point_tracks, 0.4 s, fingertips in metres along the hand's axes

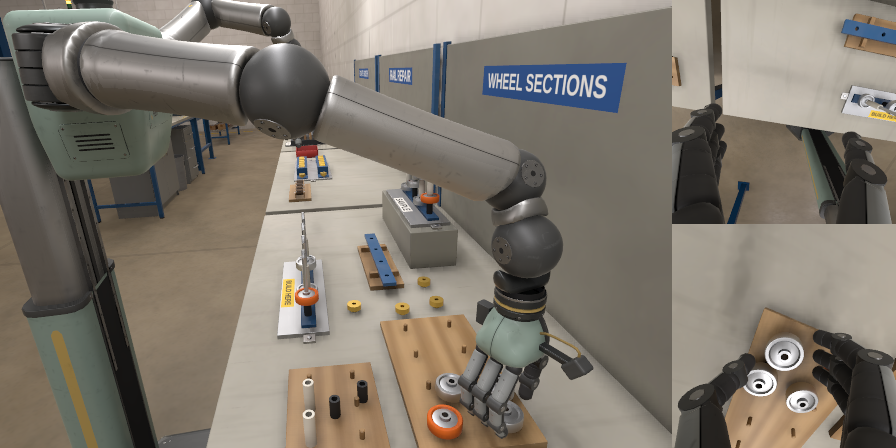R 234 243 576, 5 94 35, -85 22 -48, 64, tips 0 -42 145, 23 40 147, 0 40 146, -23 40 147. L -118 -252 1231, 5 94 35, 18 34 -93, 126, tips 0 76 145, 23 -74 147, 0 -74 147, -23 -74 147. Base. Camera 488, -5 -94 -35
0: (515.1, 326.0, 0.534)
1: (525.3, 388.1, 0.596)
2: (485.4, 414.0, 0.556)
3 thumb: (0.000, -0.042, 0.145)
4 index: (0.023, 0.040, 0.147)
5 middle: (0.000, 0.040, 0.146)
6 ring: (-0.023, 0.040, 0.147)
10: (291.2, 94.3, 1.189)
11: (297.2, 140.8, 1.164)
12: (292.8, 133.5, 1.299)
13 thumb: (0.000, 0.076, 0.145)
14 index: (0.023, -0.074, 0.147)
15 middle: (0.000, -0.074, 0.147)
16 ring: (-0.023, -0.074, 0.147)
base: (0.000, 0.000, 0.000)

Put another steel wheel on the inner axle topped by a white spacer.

0: (513.9, 336.4, 0.540)
1: (518.1, 400.8, 0.595)
2: (491.5, 418.6, 0.568)
3 thumb: (0.000, -0.028, 0.144)
4 index: (0.023, 0.029, 0.146)
5 middle: (0.000, 0.029, 0.146)
6 ring: (-0.023, 0.029, 0.146)
10: (291.4, 94.3, 1.190)
11: (297.3, 140.9, 1.164)
12: (293.0, 133.5, 1.299)
